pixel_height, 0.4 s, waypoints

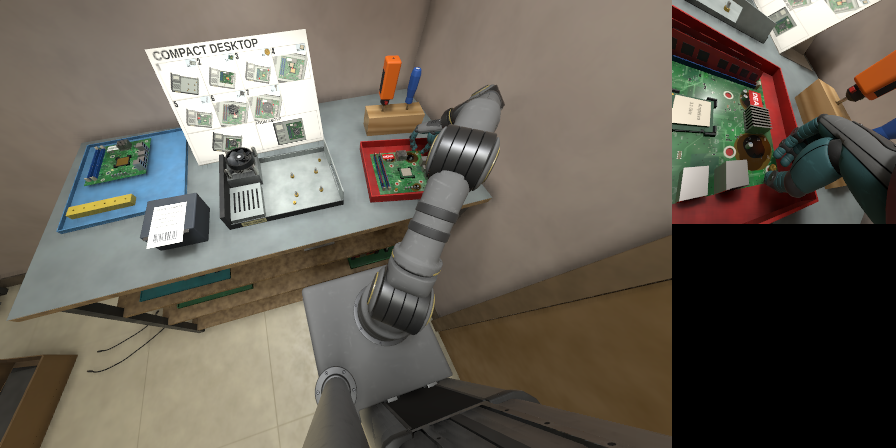R 270 508 580, 0 100 0, -78 0 62, 16, tips 13 25 104, 18 54 105, 4 54 106. Base. Camera 534, 0 86 50, 100 0 0

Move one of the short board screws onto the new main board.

R417150017500500500501t500499500i500500500m500500500 B500500500
